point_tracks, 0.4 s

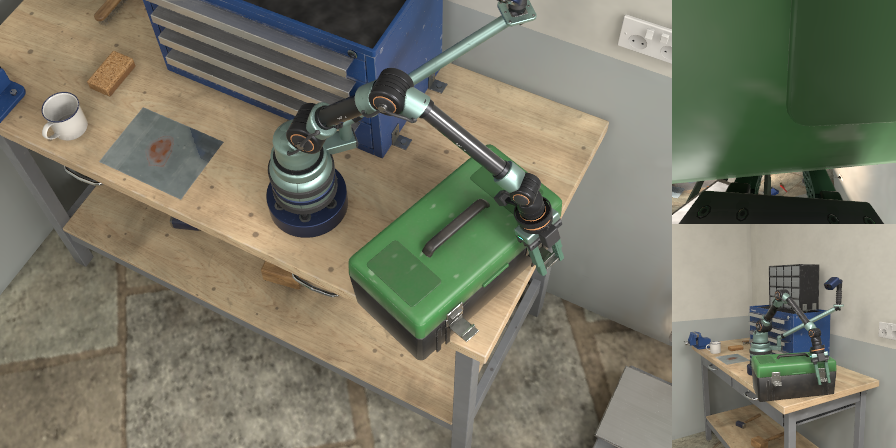R 421 74 1906, 35 59 73, 76 -64 14, 35. Camera 1794, -9 -52 -85
0: (536.9, 225.2, 1.818)
1: (538.8, 269.7, 1.902)
2: (559.0, 251.9, 1.910)

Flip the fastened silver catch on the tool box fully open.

0: (537.3, 223.7, 1.824)
1: (536.2, 270.7, 1.907)
2: (563.0, 247.6, 1.916)
